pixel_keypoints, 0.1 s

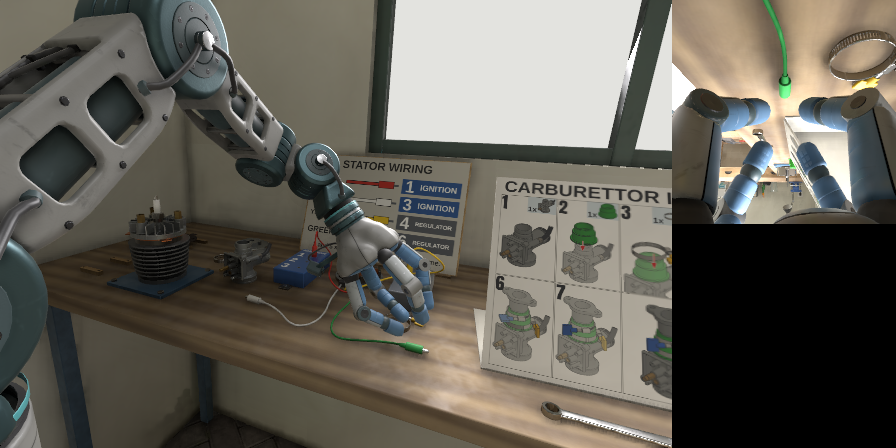R 111 134 513, 57 82 -5, 79 -52 34, 42, tips 0 -30 158, 31 0 158, 0 31 158, -29 0 158. Base. Camera 316, 4 -97 -25

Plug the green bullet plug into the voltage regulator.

R523556516564663506587626502t500503499i497500499m500496499r503500499 B500500500
